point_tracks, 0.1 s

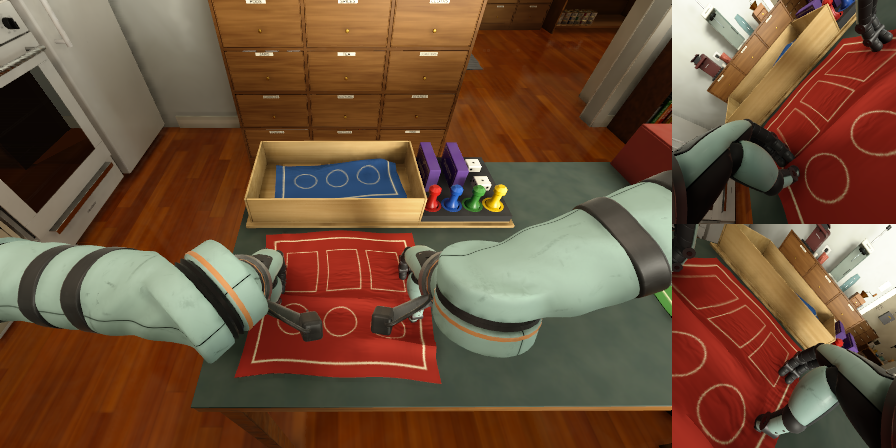R 105 97 436, 0 66 75, 0 -75 66, 52, tips 13 5 104, 18 70 105, 3 68 105. L -85 102 433, 0 66 75, 0 75 -66, 8, tips 14 -33 102, 18 -50 104, 4 -56 104. Base. Head 0 28. Camera 403, 0 -67 -75
0: (428.3, 239.2, 0.346)
1: (412.8, 315.1, 0.413)
2: (404.9, 269.8, 0.460)
3: (0.013, 0.005, 0.104)
4: (0.018, 0.070, 0.105)
5: (0.003, 0.068, 0.105)
10: (259.1, 243.0, 0.343)
11: (273.9, 303.9, 0.424)
12: (276.5, 286.2, 0.442)
13: (0.014, -0.033, 0.102)
14: (0.018, -0.050, 0.104)
15: (0.004, -0.056, 0.104)
base: (0.000, 0.000, 0.000)
head: (0.002, 0.488)

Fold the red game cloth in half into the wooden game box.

0: (428.2, 240.2, 0.347)
1: (412.8, 316.1, 0.413)
2: (404.8, 270.1, 0.461)
3: (0.013, 0.006, 0.104)
4: (0.018, 0.068, 0.105)
5: (0.004, 0.071, 0.105)
10: (259.2, 243.3, 0.344)
11: (274.0, 303.7, 0.425)
12: (276.6, 286.4, 0.443)
13: (0.013, -0.032, 0.102)
15: (0.004, -0.054, 0.104)
